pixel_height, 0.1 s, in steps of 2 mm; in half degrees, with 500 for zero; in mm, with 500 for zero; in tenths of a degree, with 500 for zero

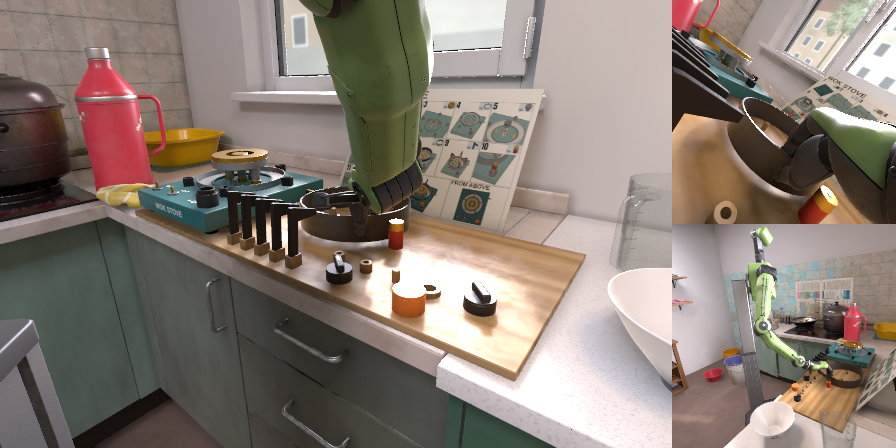R 36 248 647, -2 90 43, -4 -43 90, 0, tips 15 41 124, 21 54 125, 4 54 126, -12 60 122. Base. Camera 1097, -1 35 94, 100 2 0

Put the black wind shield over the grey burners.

R361216433502498501500t503523490i499488495m500491496r500496499 B500500500
